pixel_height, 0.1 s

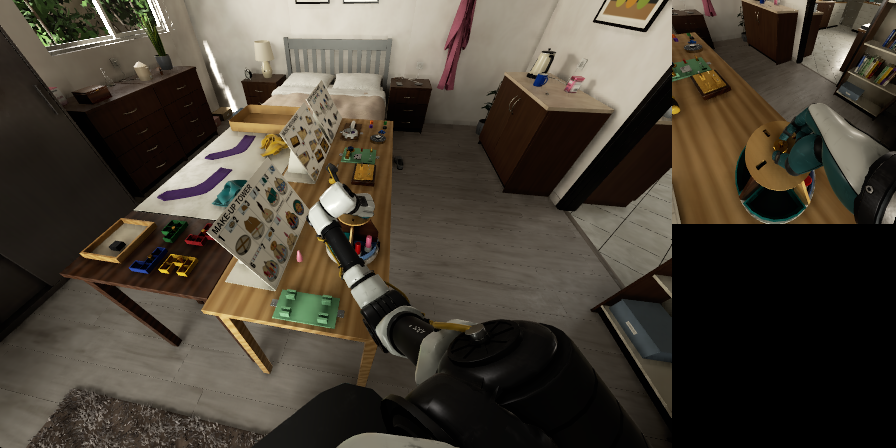R 58 553 627, -18 87 47, 93 1 36, 9, tips 15 30 124, 16 62 125, 7 46 62, -10 43 55, -22 42 50. Base. Head -34 43. Camera 745, -1 70 71, 100 1 0

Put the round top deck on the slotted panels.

R354209193500500500491t505535484i506468484m500500500r500500500l500500500 B500500500
